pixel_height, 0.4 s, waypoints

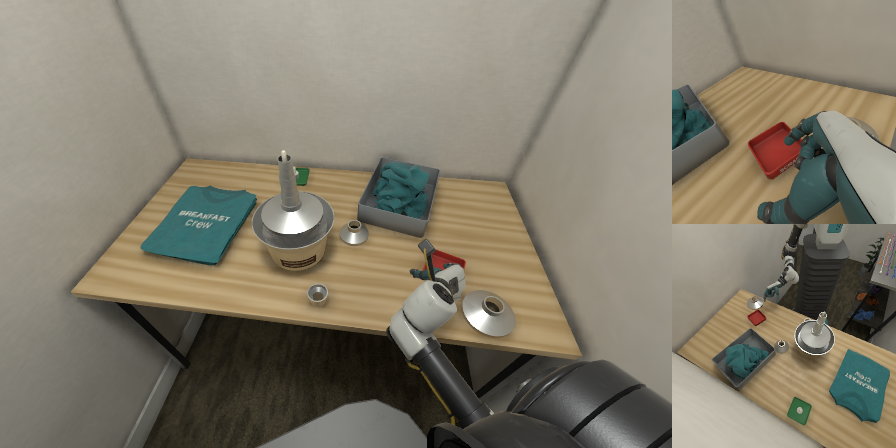R 238 604 427, -16 69 70, 98 2 20, 51, tips 15 2 124, 15 92 125, 6 44 74, -10 40 66, -21 39 59. Base. Head -23 46. Camera 750, 0 72 70, 100 0 0

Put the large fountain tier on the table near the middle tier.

R374233194502442501499t500500500i500500500m500500500r500500500l500500500 B500500500 E500500
